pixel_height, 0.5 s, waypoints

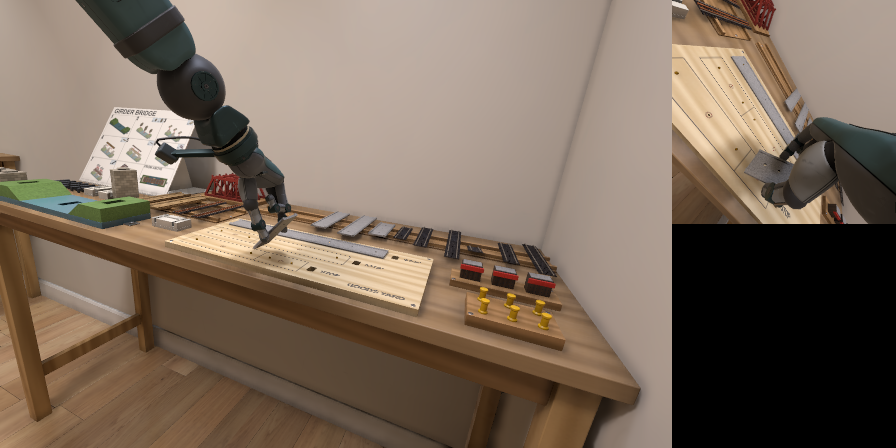R -92 157 495, 28 95 -11, 38 -1 93, 24, tips 16 19 124, 15 72 125, 6 44 68. Base. Camera 226, 2 27 96, 100 -8 0

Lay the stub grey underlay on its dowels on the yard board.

R277247035500498498485t499504500i500496500m500500500 B500500500
